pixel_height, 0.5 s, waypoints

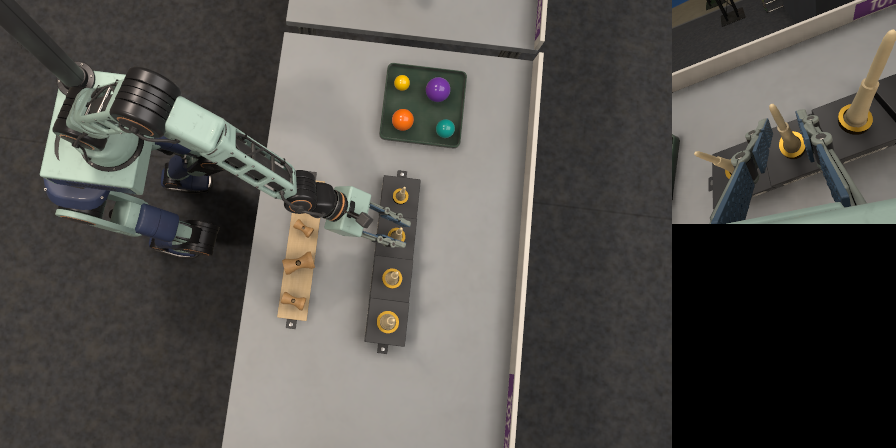R 135 1392 226, 75 63 -18, -25 1 -97, 36. Base. Camera 1499, 0 98 17, 100 0 0

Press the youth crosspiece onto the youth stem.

R352213121500494505514 B500500500
